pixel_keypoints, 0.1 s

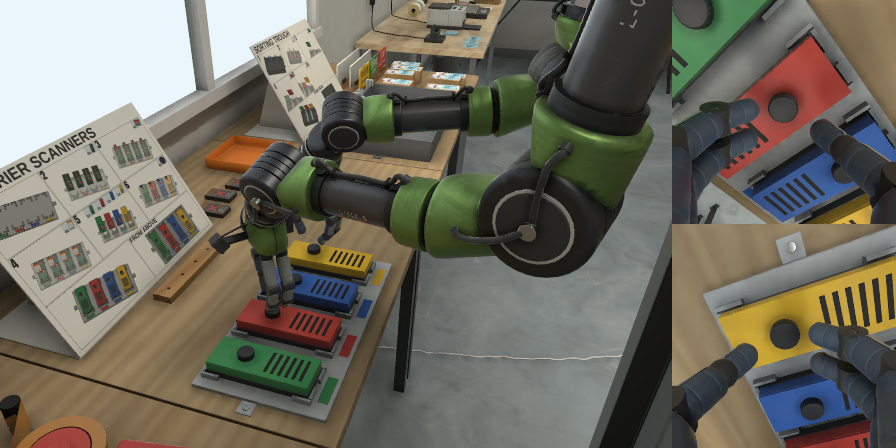R -42 12 1024, 2 86 51, 85 25 -46, 35, tips 0 -27 145, 12 25 147, -12 25 147. L -103 107 868, 1 87 50, -43 -44 79, 35, tips 0 27 146, 12 -25 147, -12 -25 146. Base. Camera 623, 0 -86 -52

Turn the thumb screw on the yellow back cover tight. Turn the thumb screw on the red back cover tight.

R473428505465509503488518505t500503499i500498500m500498499 L429508506429592503440618508t500497499i500503500m500502499 B500500500
